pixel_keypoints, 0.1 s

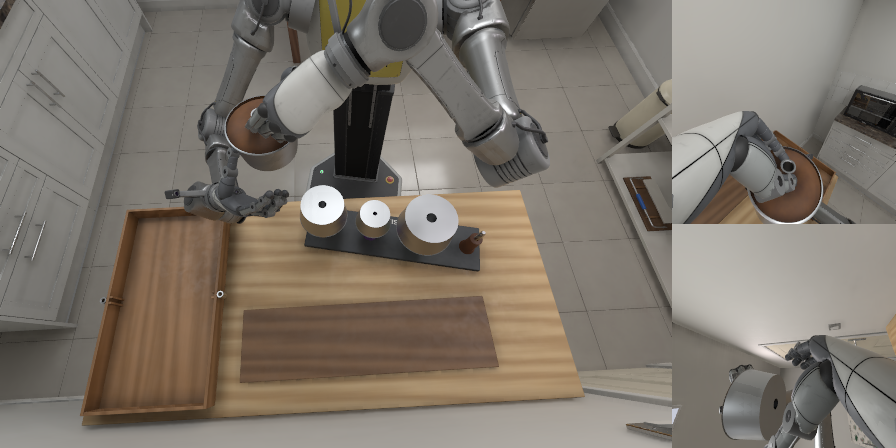R -152 -102 565, 50 -64 -59, 60 74 -30, 104, tips 8 -17 129, 25 120 131, 7 120 132, -11 121 127. L -114 -163 471, -59 -4 81, 50 -80 33, 9, tips 16 -32 134, 17 -66 135, 7 -49 67, -12 -46 60. Base. Camera 937, -1 -38 -92

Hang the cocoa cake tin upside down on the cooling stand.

R396481497399381499434449497t500500500i500500499m500501500r500501500 L463300501428329497420342504t501481494i503518493m500500501r500500500 B500500500
